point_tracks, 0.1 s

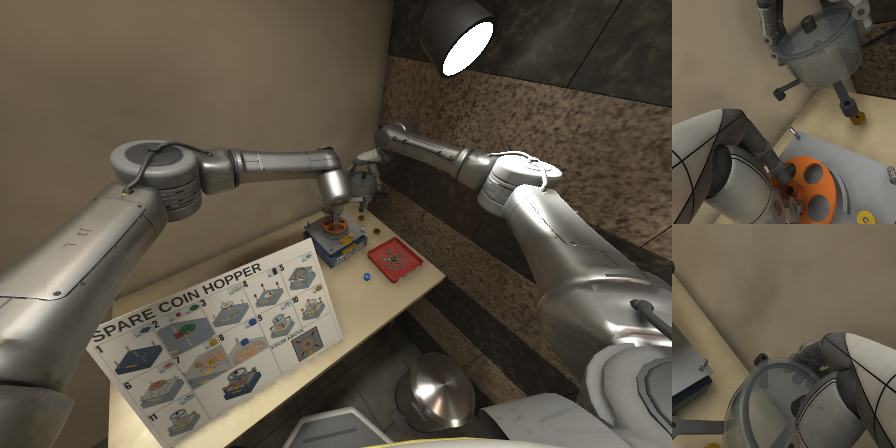R 101 -153 849, 0 72 70, -82 -39 41, 104, tips 9 -12 130, 26 114 132, 7 111 136, -11 112 131. L -5 -13 766, 0 72 70, 18 69 -70, 6, tips 16 -35 134, 17 -66 135, 7 -48 68, -11 -47 60. Base. Head -10 44. Camera 646, 0 -72 -70
0: (364.4, 153.0, 0.766)
1: (376.2, 187.9, 0.824)
2: (347.7, 177.4, 0.874)
3: (0.009, -0.012, 0.130)
4: (0.026, 0.114, 0.132)
5: (0.007, 0.111, 0.136)
6: (-0.011, 0.112, 0.131)
10: (333.2, 190.6, 0.682)
11: (334.2, 221.8, 0.757)
12: (332.8, 216.7, 0.775)
13: (0.016, -0.035, 0.134)
14: (0.017, -0.066, 0.135)
15: (0.007, -0.048, 0.068)
16: (-0.011, -0.047, 0.060)
base: (0.000, 0.000, 0.000)
head: (-0.168, 0.768)

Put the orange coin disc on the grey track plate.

0: (364.3, 152.8, 0.765)
1: (374.9, 187.4, 0.826)
2: (348.7, 177.7, 0.872)
3: (0.003, -0.002, 0.131)
4: (0.025, 0.103, 0.136)
5: (0.007, 0.100, 0.137)
6: (-0.011, 0.112, 0.132)
10: (333.2, 191.3, 0.683)
11: (334.0, 221.8, 0.760)
12: (333.0, 217.9, 0.774)
13: (0.017, -0.054, 0.127)
14: (0.020, -0.048, 0.128)
16: (-0.011, -0.046, 0.061)
head: (-0.169, 0.770)
